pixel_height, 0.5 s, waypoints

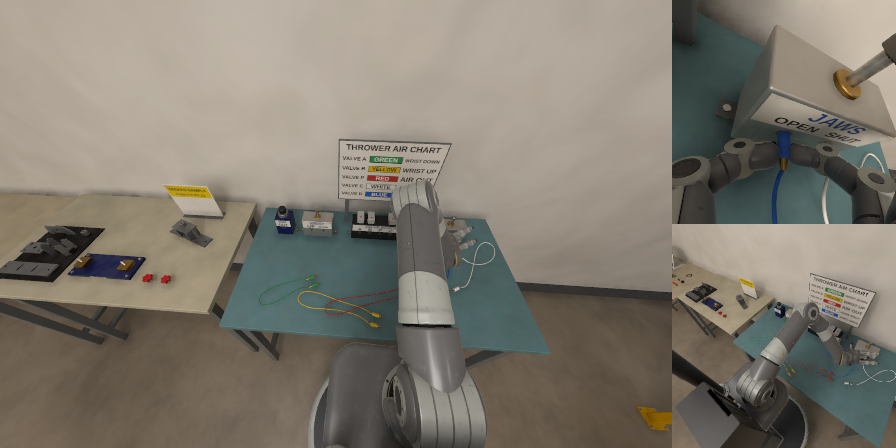R 517 870 657, 37 59 71, 88 -47 -7, 7, tips 0 -16 157, 30 127 155, 0 14 159, -30 126 156. Base. Head 6 49. Camera 916, 0 75 66, 100 0 0

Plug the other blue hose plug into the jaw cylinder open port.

R441239047500500500508t500495501i500500500m500504501r500501500 B500500500 E499500
